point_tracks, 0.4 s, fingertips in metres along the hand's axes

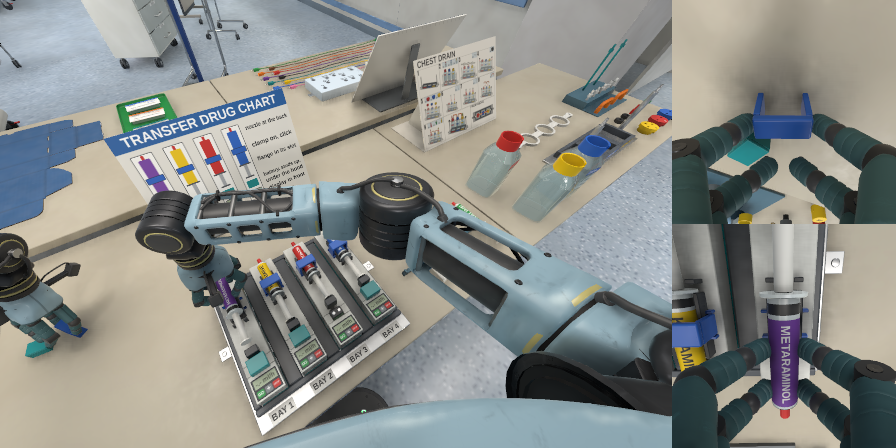R -229 133 536, -1 61 79, -84 43 -34, 15, tips 19 -15 130, 19 16 130, -19 16 131, -19 -15 131. L -584 226 546, -10 81 57, 94 26 -20, 37, tips 19 26 131, 19 -28 131, -19 -12 128, -19 12 128. Base. Camera 611, 0 -61 -79
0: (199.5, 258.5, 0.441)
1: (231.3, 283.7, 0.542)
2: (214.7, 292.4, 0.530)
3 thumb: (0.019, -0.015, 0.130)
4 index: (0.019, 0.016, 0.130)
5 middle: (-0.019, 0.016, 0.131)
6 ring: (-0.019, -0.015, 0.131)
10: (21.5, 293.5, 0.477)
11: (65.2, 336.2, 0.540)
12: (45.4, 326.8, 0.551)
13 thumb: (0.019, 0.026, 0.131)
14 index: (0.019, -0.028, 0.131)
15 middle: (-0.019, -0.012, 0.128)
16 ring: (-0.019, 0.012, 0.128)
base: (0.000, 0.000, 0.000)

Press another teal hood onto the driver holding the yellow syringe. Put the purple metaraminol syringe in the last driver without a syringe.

0: (199.9, 260.9, 0.444)
1: (228.4, 287.8, 0.542)
2: (218.9, 292.9, 0.535)
3 thumb: (0.019, 0.010, 0.117)
4 index: (0.019, -0.023, 0.103)
5 middle: (-0.019, -0.023, 0.105)
6 ring: (-0.019, 0.023, 0.105)
10: (21.7, 293.6, 0.477)
11: (62.7, 335.0, 0.541)
12: (48.1, 328.1, 0.550)
13 thumb: (0.019, 0.017, 0.129)
14 index: (0.019, -0.015, 0.128)
15 middle: (-0.019, -0.015, 0.129)
16 ring: (-0.019, 0.013, 0.128)
base: (0.000, 0.000, -0.001)
